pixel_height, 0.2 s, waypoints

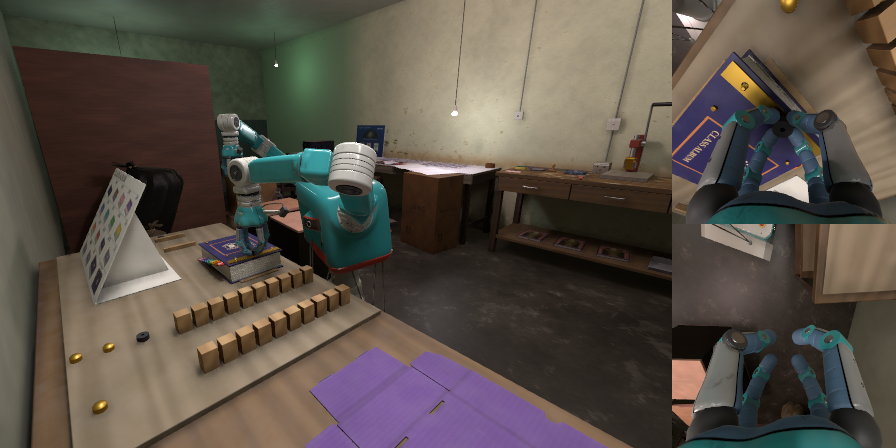R -436 207 1372, 0 100 1, -99 0 13, 28, tips 0 -21 123, 21 0 123, 0 21 124, -21 0 123. L -227 327 812, 0 100 0, 71 0 -71, 16, tips 0 13 123, 15 0 123, 0 -16 123, -15 0 123. Base. Camera 410, 0 30 95, 100 1 0

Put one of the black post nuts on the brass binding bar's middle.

R234174203500500500501t500500500i500500500m500499500r500500500 L254249082500500500485t501490495i488499494m504515493r513498493 B500500500
